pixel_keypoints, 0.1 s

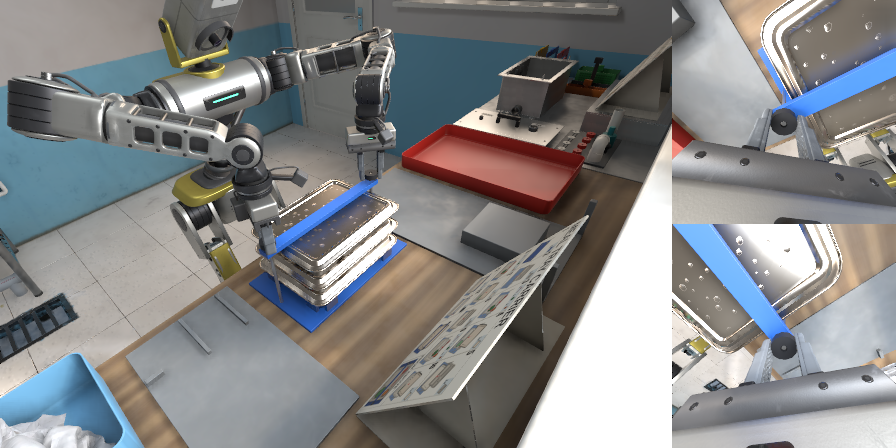R -137 37 723, 7 79 61, 43 53 -73, 31. L 87 -125 907, 7 79 61, -99 12 -4, 33. Base. Camera 1448, -7 -79 -61

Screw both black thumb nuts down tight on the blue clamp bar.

R419449500429520485432529516 L533355499529424500537423498 B500500500
